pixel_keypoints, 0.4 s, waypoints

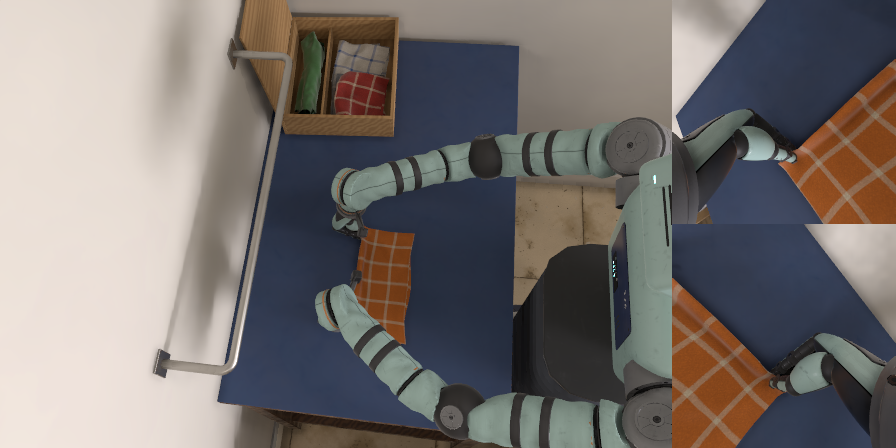R 55 23 1447, 57 40 72, -81 13 57, 0, tips 13 32 105, 19 42 106, 4 42 105. L 27 217 1367, 58 34 74, 81 -12 -57, 0, tips 11 -35 106, 16 -45 106, 3 -44 106. Base. Camera 1364, -9 -38 -92

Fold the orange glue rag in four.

R493481500528511498517514502t500492499i499512500m500513500 L479627500516646499506646501t501509499i502492499m500489499 B500500500
